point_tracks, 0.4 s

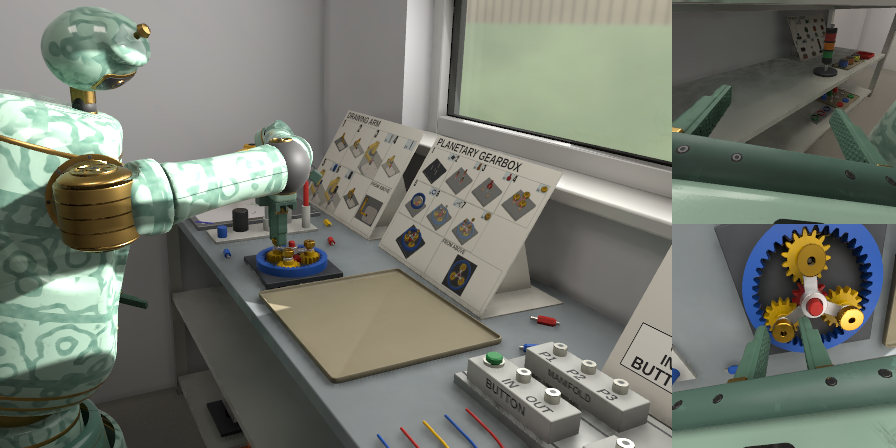R -127 28 1383, -1 95 30, 43 27 -86, 33. L -487 224 1480, 95 17 -28, -33 51 -80, 110. Base. Camera 1276, 1 -95 -30
0: (276.0, 182.5, 1.348)
1: (272.8, 232.4, 1.406)
2: (281.3, 239.5, 1.360)
10: (83.9, 308.0, 1.513)
11: (109.9, 336.8, 1.428)
12: (142.6, 301.9, 1.532)
base: (0.000, 0.000, 0.000)

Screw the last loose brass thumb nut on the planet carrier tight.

0: (276.4, 182.4, 1.347)
1: (265.3, 234.9, 1.388)
2: (289.1, 236.5, 1.380)
